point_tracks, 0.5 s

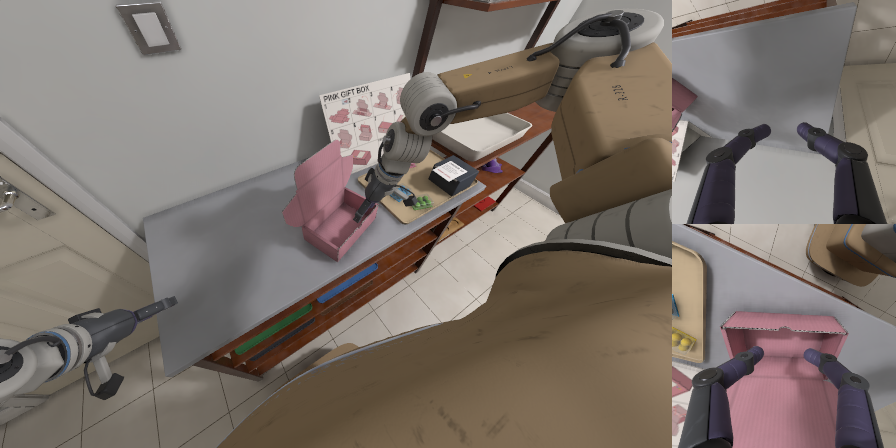R 80 -36 612, -21 48 85, -60 63 -50, 46, tips 0 -32 146, 0 31 147. L -354 169 443, -3 6 100, -89 45 -5, 30, tips 0 23 146, 0 -23 147. Base. Head -32 52. Camera 600, 0 -62 -79
0: (381.2, 182.0, 0.510)
1: (370.6, 202.7, 0.629)
2: (357.6, 217.2, 0.596)
3: (0.000, -0.032, 0.146)
4: (0.000, 0.031, 0.147)
10: (91.7, 335.5, 0.323)
11: (144.1, 314.6, 0.441)
12: (167.6, 302.7, 0.444)
13: (0.000, 0.023, 0.146)
14: (0.000, -0.023, 0.147)
base: (0.000, 0.000, 0.000)
head: (-0.551, 0.901)

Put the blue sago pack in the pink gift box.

0: (381.9, 182.1, 0.510)
1: (371.1, 202.8, 0.629)
2: (358.2, 217.3, 0.596)
4: (0.000, 0.030, 0.147)
10: (92.6, 335.2, 0.323)
11: (144.6, 314.5, 0.441)
12: (168.3, 302.5, 0.444)
base: (-0.010, -0.077, 0.072)
head: (-0.550, 0.901)
